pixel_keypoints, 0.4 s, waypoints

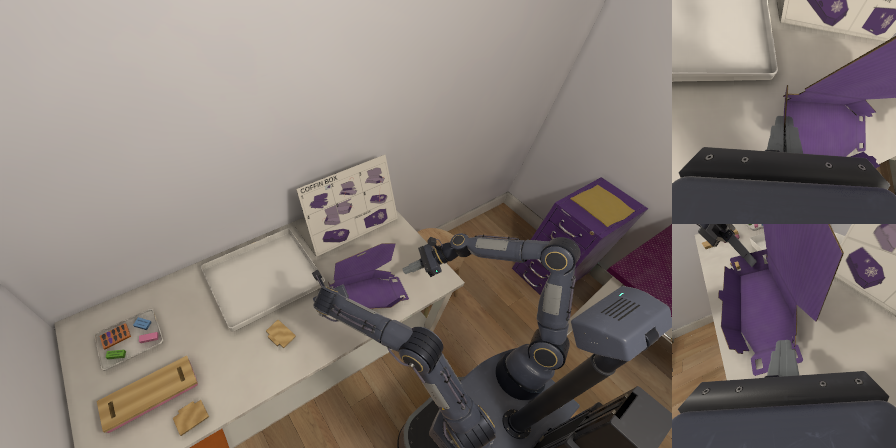R 267 175 1476, -83 44 35, -11 -73 67, 0. L -9 256 1403, 8 11 99, 91 -41 -3, 1. Base. Camera 1319, 3 -65 -76

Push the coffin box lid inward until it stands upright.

R604597439572610453572603454 L493609500498604500495606500 B500500500
